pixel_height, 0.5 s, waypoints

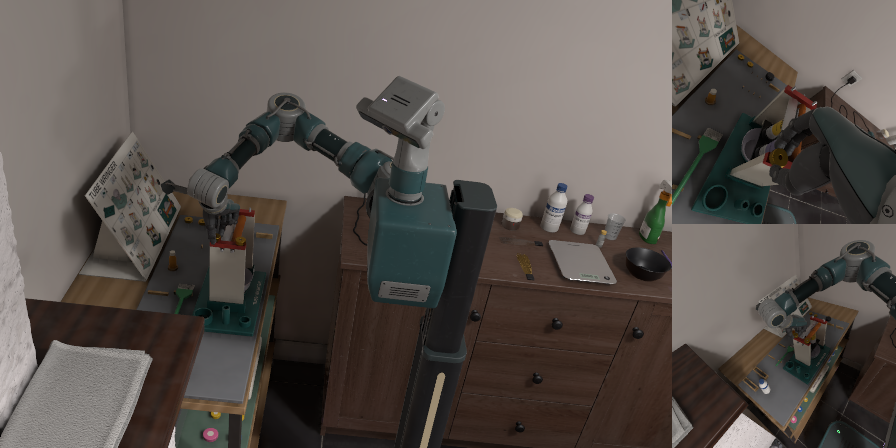R -207 933 1417, 0 100 1, 15 -1 99, 20, tips 15 28 124, 23 64 125, 6 63 125, -10 43 56, -22 42 51. Base. Camera 1194, 5 52 85, 99 -10 0

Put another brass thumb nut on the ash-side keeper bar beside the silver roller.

R215233261499404499507t500497500i500503500m500503500r500500500l500500500 B500500500
